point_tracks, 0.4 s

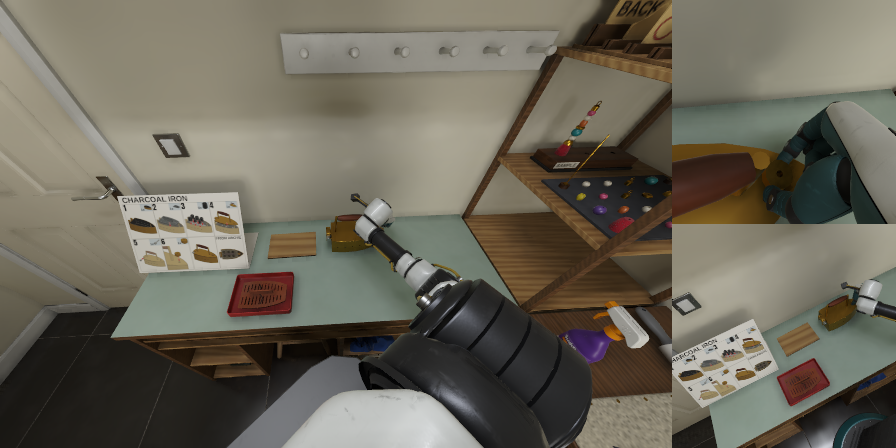R 158 11 925, -16 60 79, 62 -56 55, 11, tips 15 29 124, 15 65 125, 6 45 63, -10 43 56, -22 41 51. Base. Camera 761, 0 -70 -72
0: (382.8, 206.7, 0.830)
1: (371.4, 227.9, 0.916)
2: (375.3, 223.7, 0.933)
3: (0.015, 0.029, 0.124)
4: (0.015, 0.065, 0.125)
5: (0.006, 0.045, 0.063)
6: (-0.010, 0.043, 0.056)
7: (-0.022, 0.041, 0.051)
base: (0.000, 0.000, 0.000)

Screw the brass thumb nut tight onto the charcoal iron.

0: (380.7, 208.8, 0.823)
1: (371.0, 226.5, 0.921)
2: (375.2, 225.1, 0.926)
3: (0.016, 0.042, 0.120)
4: (0.017, 0.051, 0.121)
7: (-0.021, 0.041, 0.052)
